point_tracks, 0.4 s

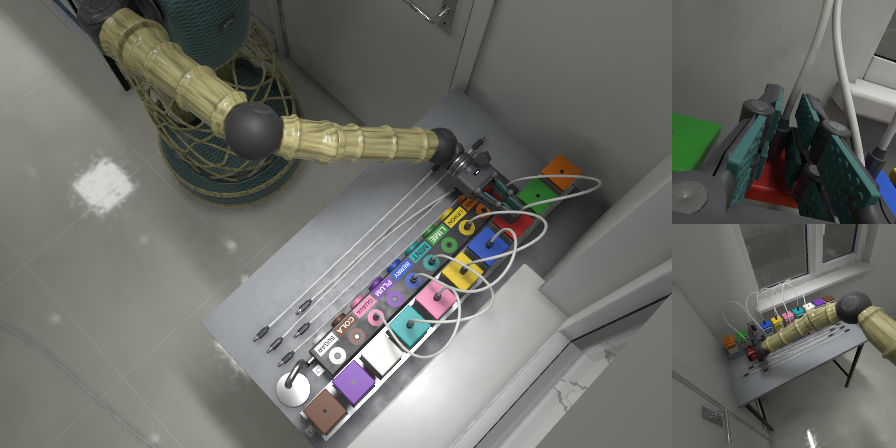R 406 -30 1520, 69 68 -24, -72 66 -20, 14. Base. Camera 1630, -2 -32 -95
0: (472.9, 175.6, 1.549)
1: (516.7, 205.2, 1.523)
2: (506.7, 215.1, 1.516)
base: (0.000, 0.000, 0.000)

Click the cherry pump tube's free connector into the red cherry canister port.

0: (472.2, 178.2, 1.561)
1: (513.4, 209.9, 1.538)
2: (507.7, 215.7, 1.534)
